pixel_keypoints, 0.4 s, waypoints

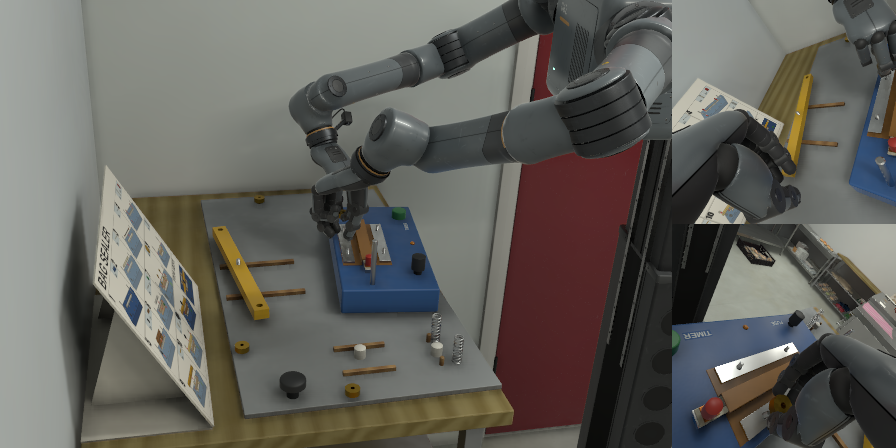R 16 -29 1719, -3 90 44, 57 38 -73, 16, tips 16 30 123, 25 63 124, 6 64 125, -13 42 57. L 8 9 1430, -2 90 44, 84 26 -48, 12, tips 16 -33 124, 25 -61 125, 6 -61 124, -13 -40 67. Base. Camera 840, 3 -90 -44

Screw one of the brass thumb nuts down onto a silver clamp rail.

R509404503504483500510488507t502512496i499494498m500493497r500500500 L506407500513511499495501501t500500500i500500500m500500500r500500499 B500500500
